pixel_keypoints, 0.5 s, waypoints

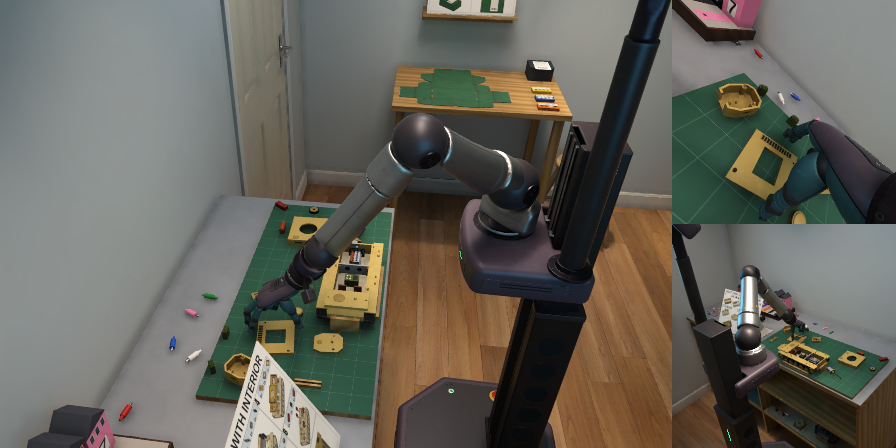R -144 239 1318, 0 81 58, -100 2 -3, 96, tips 15 -11 123, 24 105 125, 6 105 125, -10 40 66, -22 39 60. Base. Camera 1010, 0 -82 -58

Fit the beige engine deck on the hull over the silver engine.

R436609506463663506415665506t500500500i500500500m500500500r500500500l500500500 B500500500
